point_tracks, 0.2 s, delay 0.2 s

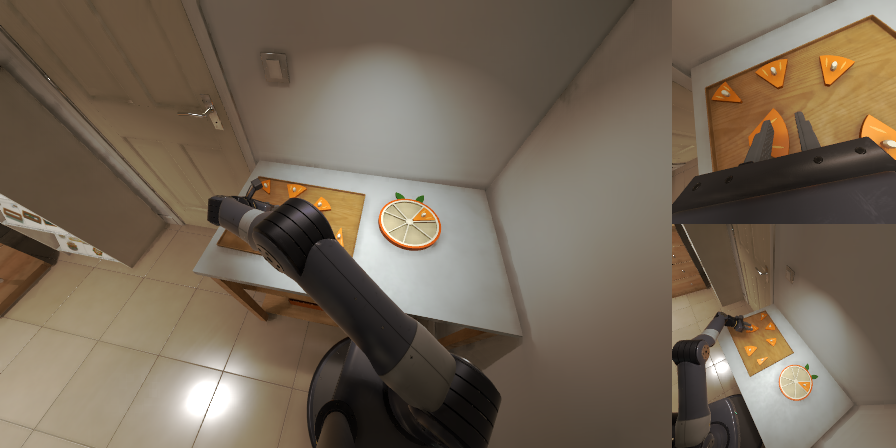R -229 -62 795, 29 -12 95, 93 28 -25, 33. Base. Camera 699, 0 -58 -81
0: (248.2, 207.4, 0.681)
1: (264.1, 203.6, 0.801)
2: (276.9, 207.5, 0.788)
base: (0.000, 0.000, 0.000)

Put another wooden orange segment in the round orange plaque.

0: (236.7, 211.3, 0.691)
1: (252.6, 206.3, 0.812)
2: (265.5, 210.1, 0.801)
